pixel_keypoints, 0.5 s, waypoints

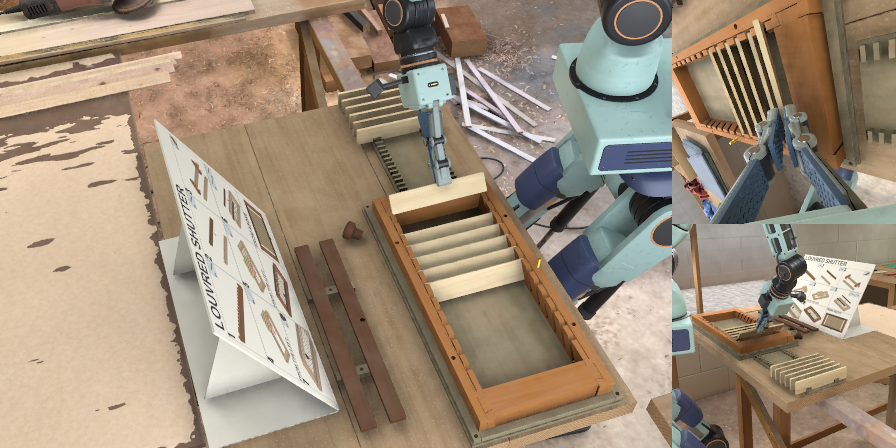R 180 -86 1406, 21 97 14, -22 -10 97, 4. Camera 1056, -2 -69 -73

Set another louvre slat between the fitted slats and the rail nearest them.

R591328501605432502602431499
